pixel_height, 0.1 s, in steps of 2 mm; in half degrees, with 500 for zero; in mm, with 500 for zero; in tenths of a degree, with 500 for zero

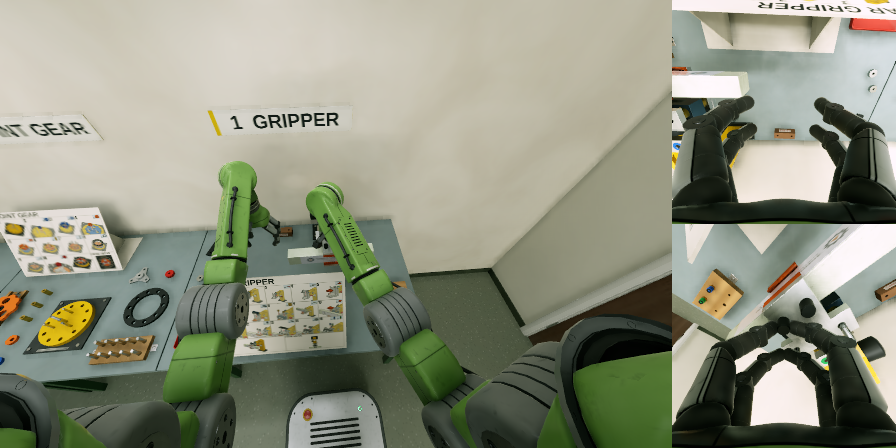R 7 628 471, 14 96 24, -82 -3 57, 9, tips 19 -13 146, 18 12 146, -18 5 146, -18 -5 146. L -243 597 452, -1 100 2, -100 -1 -8, 67, tips 18 41 147, 18 -41 147, -18 -41 147, -18 41 147. Base. Camera 1680, 0 76 65, 100 0 0

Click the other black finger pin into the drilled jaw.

R337239526500500500502t500500500i500502500m500501500r500499500 L261238541500500500499i500500500m500500500r500500500 B500500500
